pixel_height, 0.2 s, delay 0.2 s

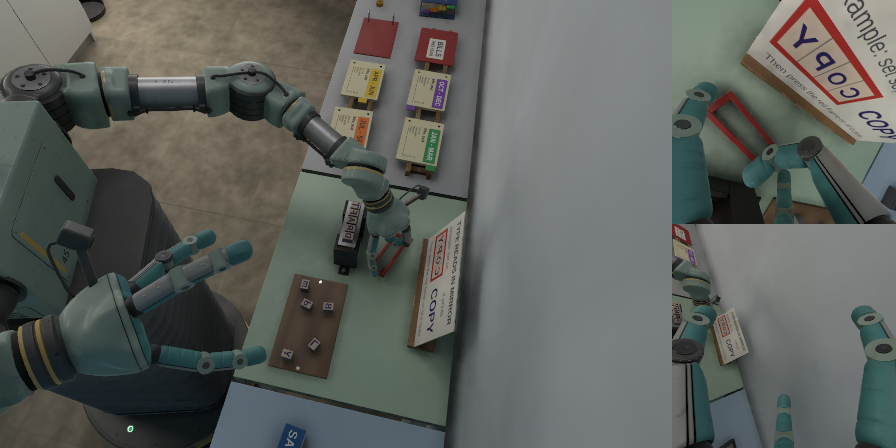R -107 431 187, 86 20 48, 52 -32 -79, 142, tips 0 -82 147, 71 41 147, -71 41 147. L 151 904 466, 41 87 -28, 72 -50 -49, 109, tips 0 -28 101, 70 -40 147, -69 -40 147. Camera 959, 0 86 51, 100 0 0

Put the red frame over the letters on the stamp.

R230282528500500500500 L402254034500499500499t500501499i499500500m500500500
